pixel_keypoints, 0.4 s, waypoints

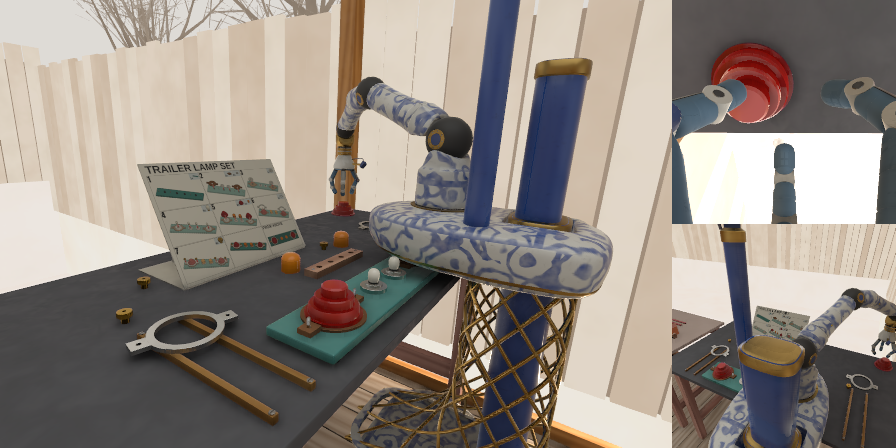R 30 -135 1484, -3 97 23, -90 8 -44, 61, tips 0 -38 146, 33 19 146, -33 20 146. Base. Camera 319, 3 -97 -23

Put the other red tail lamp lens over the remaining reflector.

R508407525517449527498451524t500500500i500500500m500500500 B500500500
